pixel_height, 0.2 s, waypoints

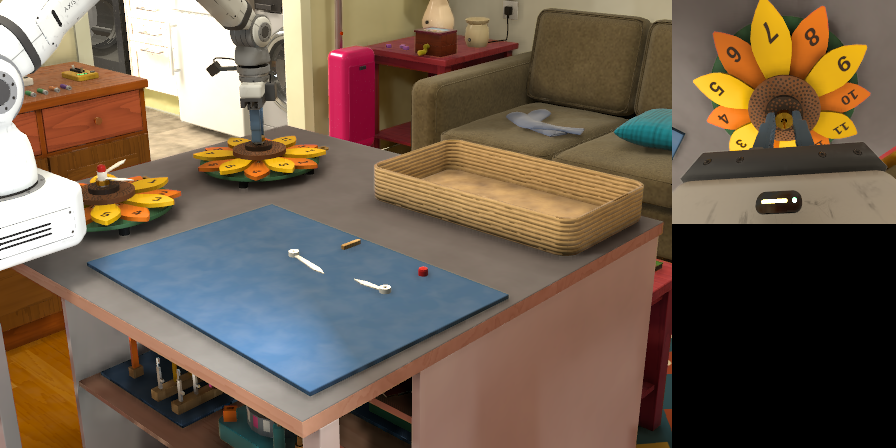R -183 543 1948, 1 100 0, 7 0 100, 24. Base. Camera 625, -1 36 93, 100 2 0

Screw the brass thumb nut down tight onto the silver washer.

R257134082501556500476
